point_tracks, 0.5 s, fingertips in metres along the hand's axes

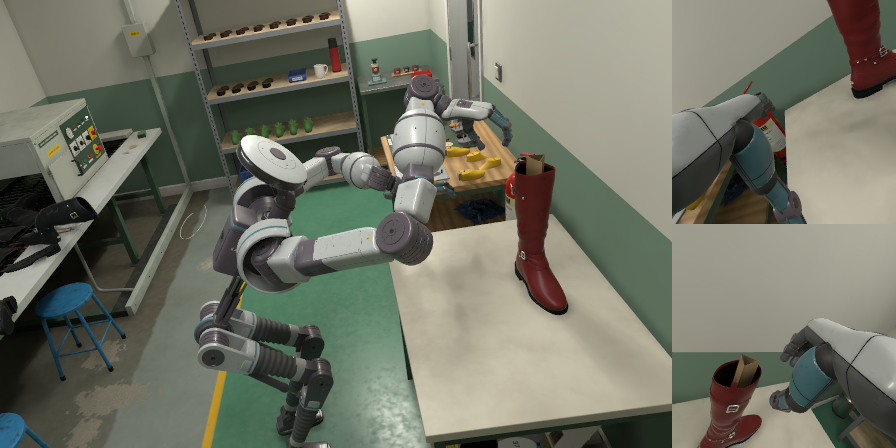R 454 -241 1500, 56 72 41, 69 -13 -72, 60, tips 21 18 154, 30 98 155, 6 99 155. L 373 -51 2023, 49 75 44, -87 48 14, 119, tips 21 45 130, 30 -160 131, 6 -160 131. Base. Camera 1954, -16 -86 -49
0: (473.1, 106.2, 1.451)
1: (479.5, 143.2, 1.529)
2: (504.5, 136.4, 1.471)
3 thumb: (0.021, 0.018, 0.154)
4 index: (0.030, 0.098, 0.155)
5 middle: (0.006, 0.099, 0.155)
10: (417.5, 185.8, 1.970)
11: (414.6, 218.5, 2.033)
12: (446.4, 201.3, 2.013)
13 thumb: (0.021, 0.045, 0.130)
14 index: (0.030, -0.160, 0.131)
15 middle: (0.006, -0.160, 0.131)
base: (0.000, 0.000, 0.000)

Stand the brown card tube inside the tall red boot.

0: (472.1, 106.1, 1.452)
1: (478.1, 143.2, 1.530)
2: (503.2, 136.7, 1.472)
3 thumb: (0.021, 0.017, 0.154)
10: (417.9, 185.9, 1.971)
11: (414.9, 218.5, 2.034)
12: (446.7, 201.3, 2.014)
15 middle: (0.006, -0.160, 0.132)
